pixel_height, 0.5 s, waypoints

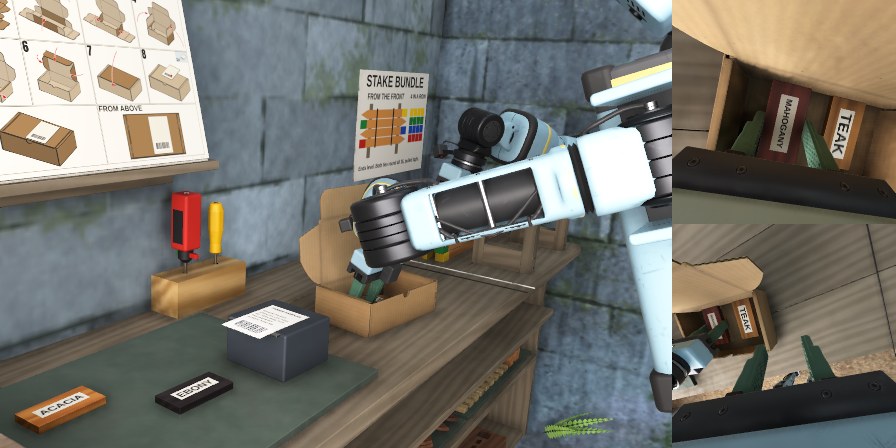R 244 297 1349, -25 97 1, 64 16 75, 45. L 73 433 1217, -25 94 23, 65 -1 76, 49. Base. Camera 466, 1 23 97, 100 -6 0

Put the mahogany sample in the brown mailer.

R444222169 L359302031500499500513 B500500500
